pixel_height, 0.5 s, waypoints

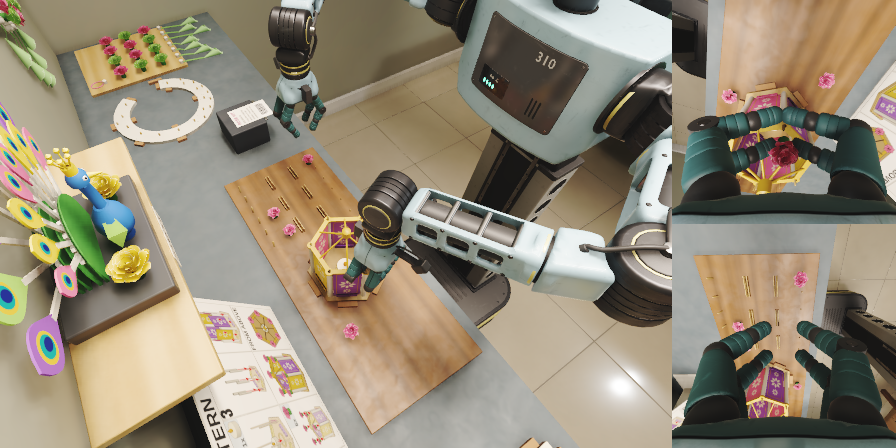R -83 579 667, 0 100 0, 85 0 53, 25, tips 19 -20 131, 19 21 131, -19 21 131, -19 -21 131. L 72 637 320, 0 100 0, -62 0 -79, 0, tips 19 5 109, 19 -8 109, -19 -14 109, -19 14 109. Base. Camera 789, 0 83 56, 100 0 0

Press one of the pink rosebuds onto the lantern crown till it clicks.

R300123210500500500501t500500500i500500500m500501500r500499500 L374273142491500495500t500499500i500502499m500501499r500499499
